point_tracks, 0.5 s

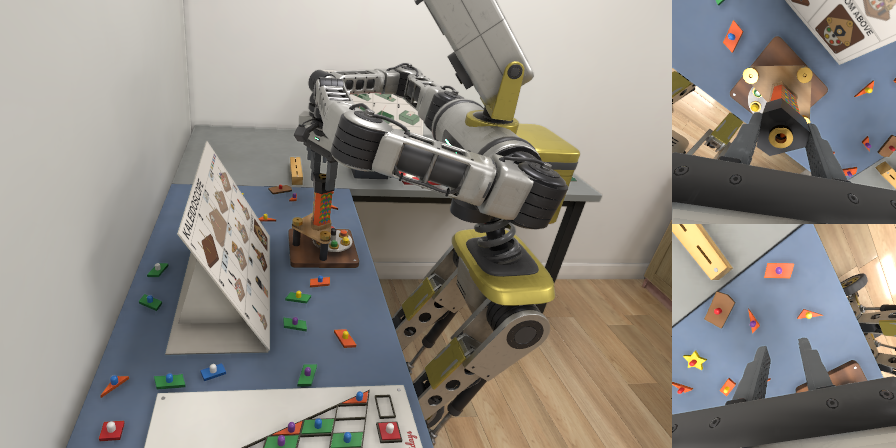R -53 -193 1391, -9 87 49, 97 19 -16, 34. L -32 -104 1150, -9 86 50, -60 -45 66, 48. Base. Camera 675, 9 -87 -49
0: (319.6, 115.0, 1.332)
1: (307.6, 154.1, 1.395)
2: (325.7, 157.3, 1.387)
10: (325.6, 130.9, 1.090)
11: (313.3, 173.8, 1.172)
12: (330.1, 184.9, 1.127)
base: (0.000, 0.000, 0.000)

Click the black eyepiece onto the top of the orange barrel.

0: (319.5, 115.2, 1.332)
1: (307.5, 154.3, 1.395)
2: (325.6, 157.5, 1.387)
10: (324.9, 138.7, 1.099)
11: (314.0, 181.5, 1.178)
12: (328.1, 191.1, 1.140)
